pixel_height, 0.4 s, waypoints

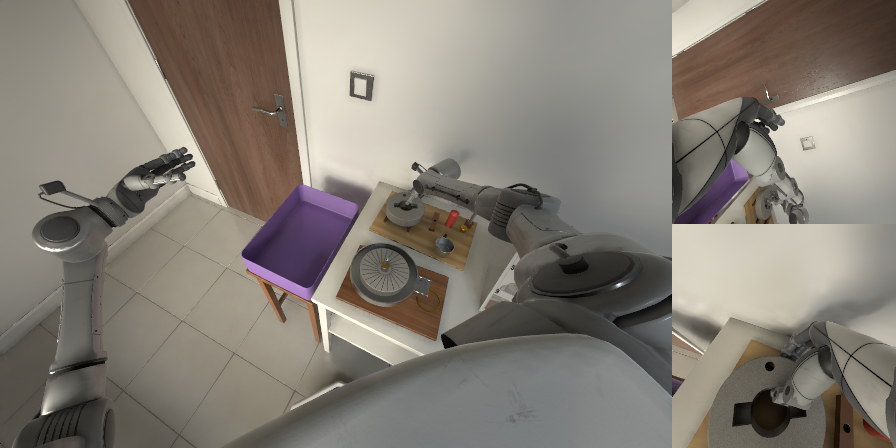R 295 767 718, -44 90 -8, 47 30 83, 43, tips 14 24 134, 25 81 135, 7 84 135, -12 81 131. L -340 370 452, 90 -17 40, 34 -29 -90, 104, tips 9 10 133, 25 -112 135, 7 -113 135, -11 -113 131. Camera 815, 0 79 61, 100 0 0

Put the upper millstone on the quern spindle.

R409196062499499500485t503535488i498478495m499488497r500494499 L179163445500498500500
